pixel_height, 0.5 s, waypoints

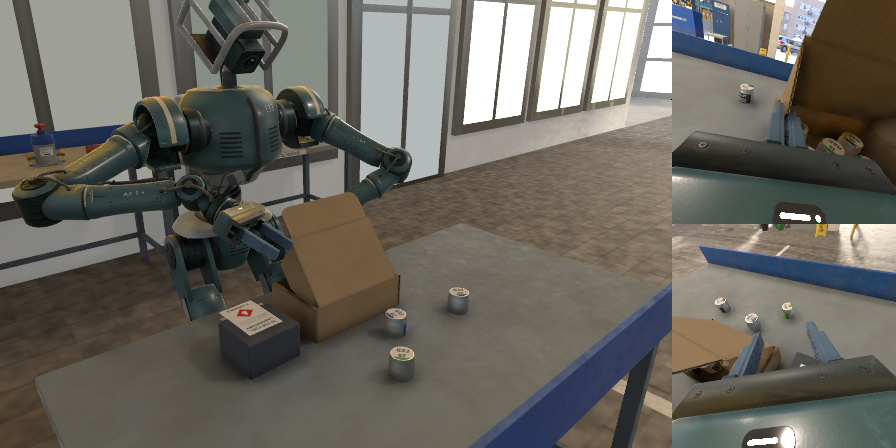R -108 379 883, 84 43 -33, -30 -14 -95, 60. L 70 482 1115, 65 3 -76, -76 -2 -65, 2. Base. Camera 596, 0 35 94, 100 0 0

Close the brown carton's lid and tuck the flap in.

R300227247508463528530 L364248113500500501501 B500500500
